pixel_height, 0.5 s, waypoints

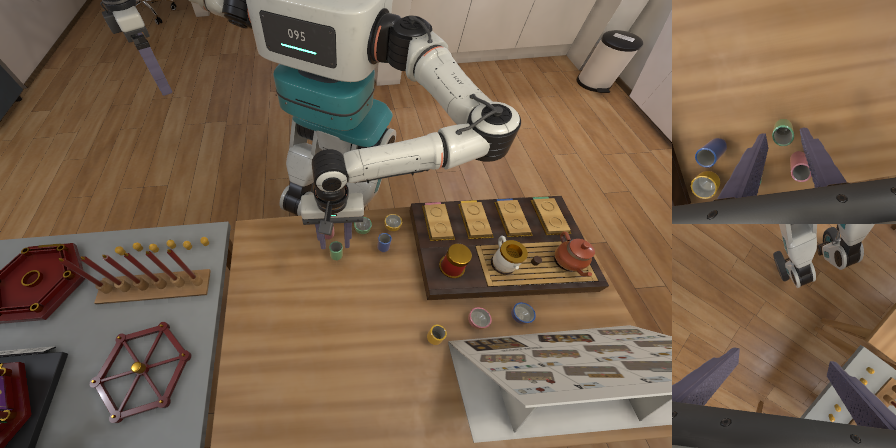R -475 483 790, 0 100 0, 52 0 -86, 128. L -26 706 413, 0 100 0, -100 0 -4, 48. Base. Camera 783, -3 83 55, 100 3 0

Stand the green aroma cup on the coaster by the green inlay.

R158075301 L335248040499500501460 B500500500
